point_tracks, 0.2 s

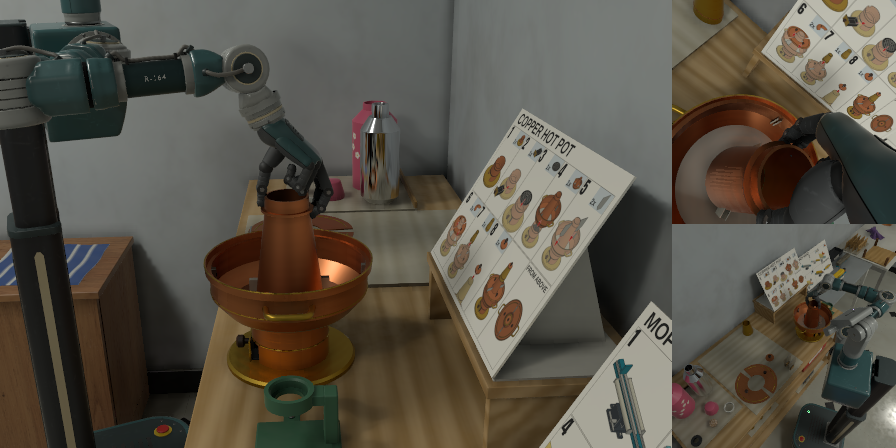R -76 -33 1117, -20 93 30, 98 18 11, 66, tips 15 6 124, 25 87 125, 6 88 125, -11 42 56, -22 42 51. Base. Camera 623, -1 -94 -34
0: (301.5, 129.3, 1.080)
1: (260.4, 197.5, 1.112)
2: (313.9, 207.4, 1.122)
3: (0.015, 0.006, 0.124)
4: (0.025, 0.087, 0.125)
5: (0.006, 0.088, 0.125)
6: (-0.011, 0.042, 0.056)
7: (-0.022, 0.042, 0.051)
base: (0.000, 0.000, 0.000)

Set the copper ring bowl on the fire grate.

0: (301.6, 125.7, 1.079)
1: (265.3, 195.2, 1.111)
2: (310.0, 203.2, 1.119)
3: (0.016, 0.038, 0.120)
4: (0.023, 0.072, 0.124)
5: (0.006, 0.072, 0.122)
6: (-0.011, 0.043, 0.056)
7: (-0.021, 0.042, 0.051)
